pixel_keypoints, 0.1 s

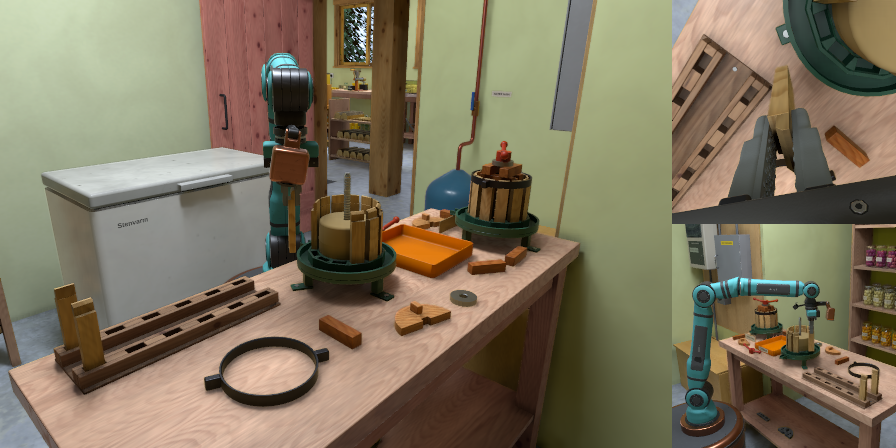R -95 -52 1003, -2 95 32, 99 -3 15, 13. Base. Camera 500, 0 -95 -32

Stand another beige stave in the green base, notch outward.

R474380543471460542479460542
